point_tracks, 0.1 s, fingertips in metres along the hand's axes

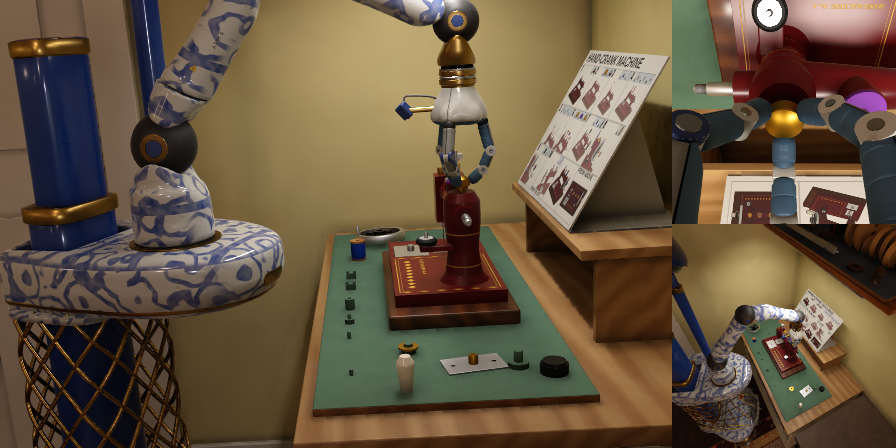R 208 -80 1338, 7 97 23, 52 -23 82, 22, tips 0 -18 146, 16 10 146, -17 10 146. Base. Camera 482, -7 -97 -23
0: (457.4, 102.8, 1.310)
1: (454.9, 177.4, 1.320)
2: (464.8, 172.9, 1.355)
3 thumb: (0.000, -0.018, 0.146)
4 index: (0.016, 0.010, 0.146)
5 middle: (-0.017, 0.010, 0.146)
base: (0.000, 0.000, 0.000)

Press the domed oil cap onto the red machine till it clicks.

0: (457.5, 105.1, 1.311)
1: (456.8, 178.8, 1.327)
2: (463.2, 175.8, 1.349)
3 thumb: (0.000, -0.008, 0.142)
4 index: (0.004, 0.002, 0.140)
5 middle: (-0.004, 0.002, 0.139)
